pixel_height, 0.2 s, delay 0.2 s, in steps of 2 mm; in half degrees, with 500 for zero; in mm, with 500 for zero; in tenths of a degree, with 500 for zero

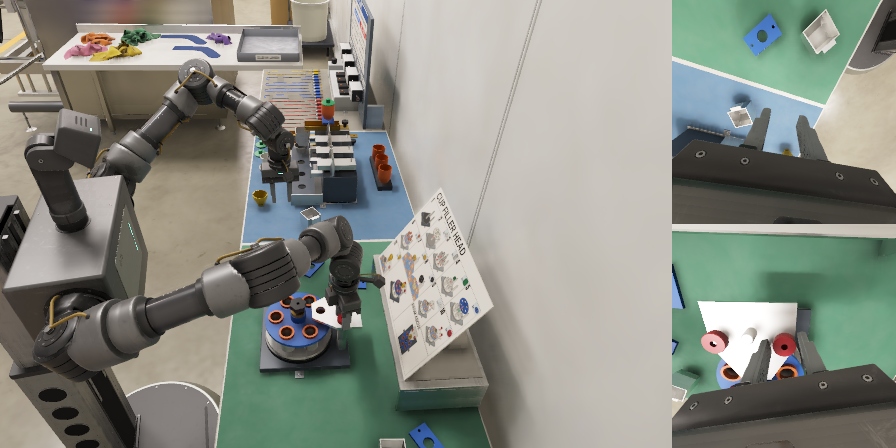R 45 931 743, 0 100 0, 32 0 -95, 38. L -146 851 1152, 0 100 0, -99 0 -16, 37. Base. Camera 1869, 2 64 77, 100 -3 0

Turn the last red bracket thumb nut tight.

R342317469500388500500 L281197509 B500500500
